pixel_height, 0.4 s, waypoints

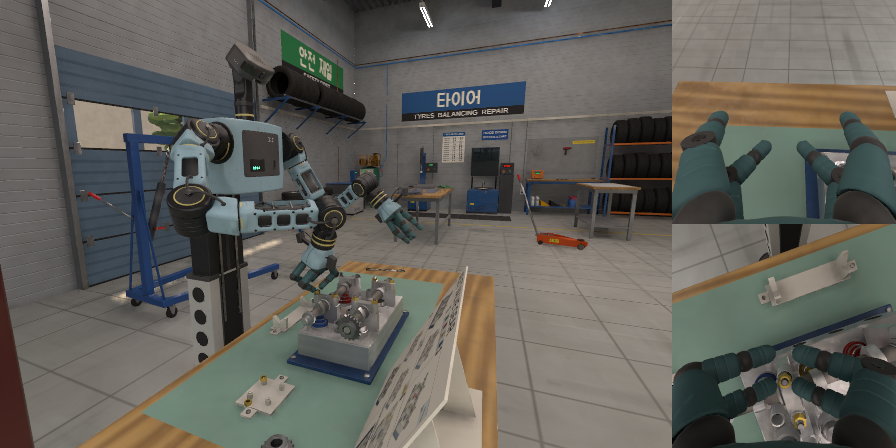R -69 316 844, -24 94 24, 69 -1 72, 14, tips 19 -15 109, 19 15 109, -19 15 109, -19 -15 109. L 238 218 1058, 66 71 -26, -38 2 -92, 112, tips 19 66 131, 19 -66 131, -19 -22 132, -19 23 131. Base. Camera 463, 0 17 99, 100 1 0

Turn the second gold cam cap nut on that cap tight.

R308291147500372500499t500500500i500500500m500501501r500499501 L410233245500500500500t500500499i500500500m500500500r500500500 B500500500
